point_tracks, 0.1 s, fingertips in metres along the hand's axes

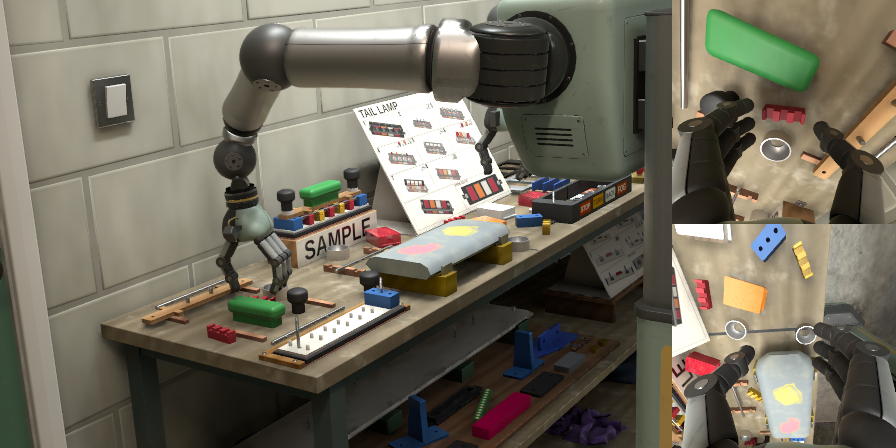R 365 -118 2093, 6 97 25, 80 11 -59, 68, tips 0 -44 145, 23 42 146, 0 42 147, -23 42 147. L -146 108 1793, 15 96 22, -94 7 34, 68, tips 0 44 145, 23 -42 147, 0 -42 147, -23 -42 147. Base. Camera 585, -6 -97 -25
0: (504.5, 112.4, 2.063)
1: (487.0, 166.6, 2.119)
2: (524.2, 169.6, 2.067)
3 thumb: (0.000, -0.044, 0.145)
4 index: (0.023, 0.042, 0.146)
5 middle: (0.000, 0.042, 0.147)
6 ring: (-0.023, 0.042, 0.147)
10: (244.6, 218.7, 1.767)
11: (233.8, 282.9, 1.808)
12: (277.6, 280.7, 1.778)
13 thumb: (0.000, 0.044, 0.145)
14 index: (0.023, -0.042, 0.147)
15 middle: (0.000, -0.042, 0.147)
16 ring: (-0.023, -0.042, 0.147)
base: (0.000, 0.000, 0.000)

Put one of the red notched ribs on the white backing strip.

4 index: (0.023, 0.041, 0.146)
10: (245.5, 229.4, 1.771)
11: (236.5, 292.8, 1.813)
12: (276.4, 291.3, 1.785)
13 thumb: (0.000, 0.039, 0.145)
14 index: (0.023, -0.037, 0.147)
15 middle: (0.000, -0.037, 0.147)
16 ring: (-0.023, -0.037, 0.147)
